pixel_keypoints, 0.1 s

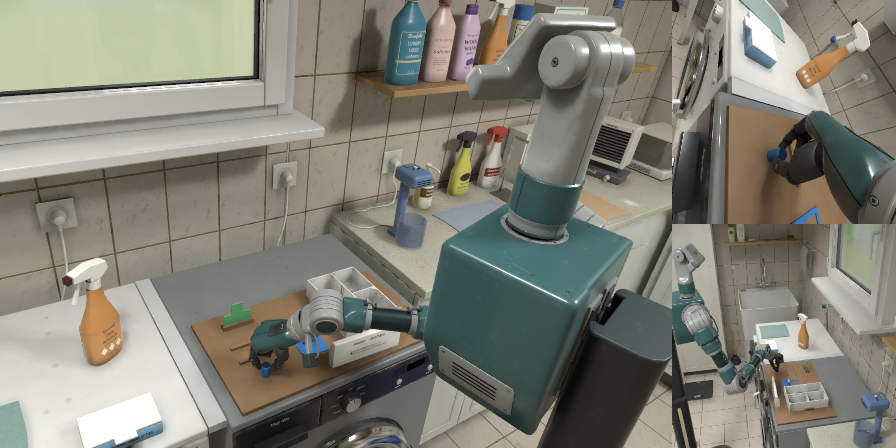R -154 312 1160, -16 74 65, -98 -17 -5, 7, tips 15 31 124, 16 62 126, 7 44 67, -10 40 59, -21 39 54. Camera 896, 9 -87 -49

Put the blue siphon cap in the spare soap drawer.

R436649495436700495427698495t501511497i502489496m500500498r500501498l500501498
